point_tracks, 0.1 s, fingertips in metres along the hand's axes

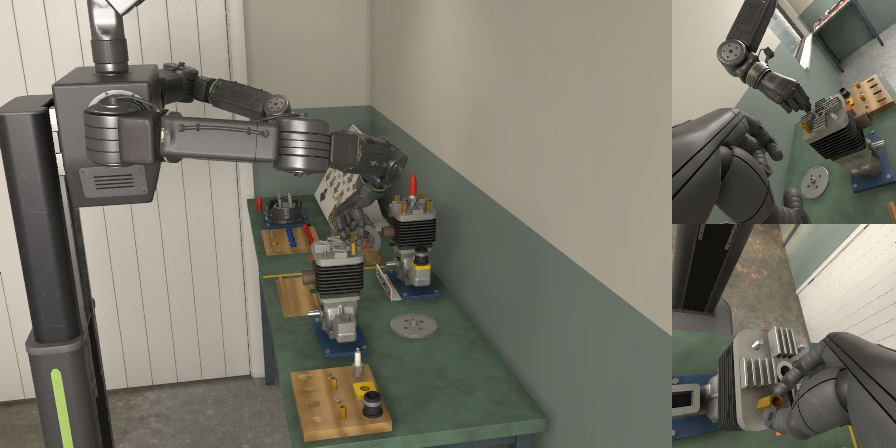R 37 37 1494, 14 96 26, -84 -2 54, 5, tips 13 27 105, 13 52 106, 5 37 62, -8 34 55, -17 33 50. L -75 -114 1694, 18 98 7, -50 3 86, 18, tips 14 -18 90, 14 -60 91, 5 -36 62, -8 -34 55, -18 -32 50. Base. Camera 776, -2 -94 -34
0: (344.8, 186.0, 1.463)
1: (357.4, 240.3, 1.487)
2: (347.4, 239.9, 1.501)
3 thumb: (0.013, 0.027, 0.105)
4 index: (0.013, 0.052, 0.106)
5 middle: (0.005, 0.037, 0.062)
6 ring: (-0.008, 0.034, 0.055)
7 little: (-0.017, 0.033, 0.050)
10: (295.1, 127.8, 1.685)
11: (300.7, 177.1, 1.710)
12: (308.0, 175.8, 1.677)
13 thumb: (0.014, -0.018, 0.090)
14 index: (0.014, -0.060, 0.091)
15 middle: (0.005, -0.036, 0.062)
16 ring: (-0.008, -0.034, 0.055)
17 little: (-0.018, -0.032, 0.050)
base: (0.000, 0.000, 0.000)

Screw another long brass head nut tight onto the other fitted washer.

0: (344.6, 186.5, 1.462)
1: (356.7, 240.5, 1.488)
2: (348.0, 240.4, 1.499)
3 thumb: (0.013, 0.028, 0.104)
4 index: (0.013, 0.046, 0.106)
7 little: (-0.018, 0.033, 0.049)
10: (295.0, 127.7, 1.684)
11: (300.6, 177.1, 1.710)
12: (307.9, 175.8, 1.677)
15 middle: (0.005, -0.037, 0.062)
17 little: (-0.017, -0.033, 0.050)
